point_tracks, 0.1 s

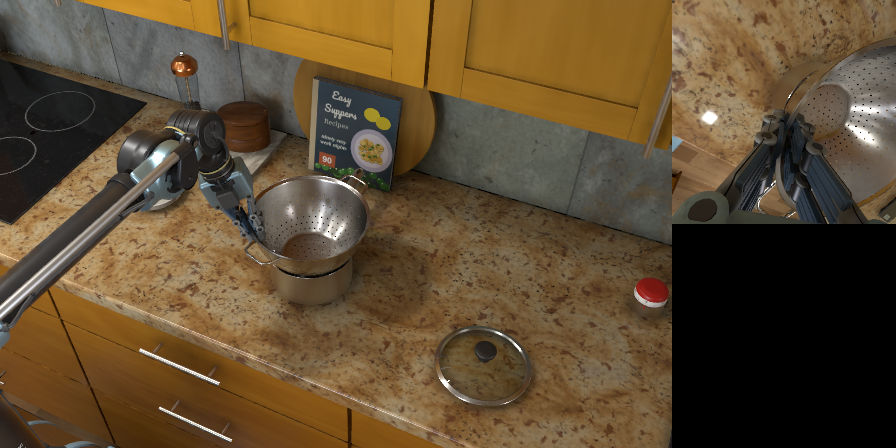R -160 8 1454, 32 65 68, 94 -32 -13, 8. Camera 1182, -1 -71 -70
0: (227.1, 184.3, 1.372)
1: (246.3, 229.2, 1.456)
2: (259.6, 224.6, 1.452)

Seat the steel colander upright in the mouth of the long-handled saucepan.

0: (227.0, 187.2, 1.376)
1: (248.4, 230.9, 1.460)
2: (258.3, 227.4, 1.457)
